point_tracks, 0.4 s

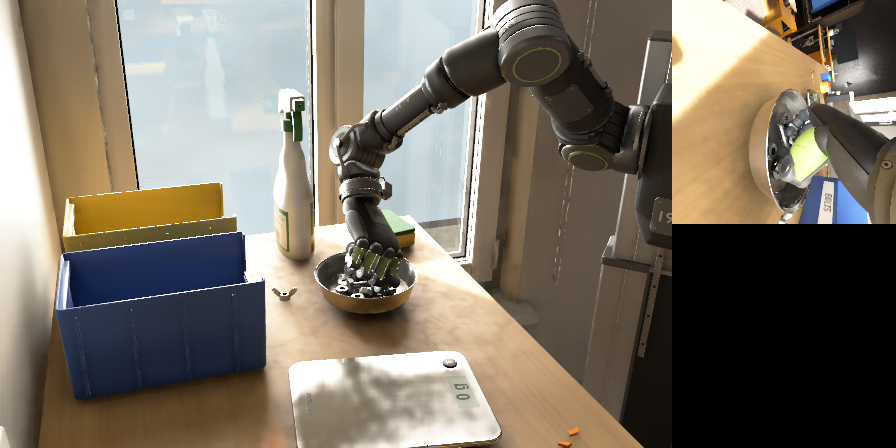R 41 95 1058, -37 92 12, 59 33 -74, 10, tips 18 33 97, 21 68 97, 6 50 71, -12 46 64, -26 44 58. Camera 530, 0 -91 -40
0: (393.6, 212.2, 1.044)
1: (356.4, 283.9, 1.069)
2: (369.2, 292.1, 1.046)
3: (0.018, 0.033, 0.097)
4: (0.021, 0.068, 0.097)
5: (0.006, 0.050, 0.071)
6: (-0.012, 0.046, 0.064)
7: (-0.026, 0.044, 0.058)

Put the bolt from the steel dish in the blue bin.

0: (393.4, 214.1, 1.045)
1: (357.6, 286.5, 1.068)
2: (368.0, 293.2, 1.050)
3: (0.018, 0.037, 0.098)
4: (0.021, 0.064, 0.097)
6: (-0.012, 0.047, 0.064)
7: (-0.026, 0.043, 0.058)
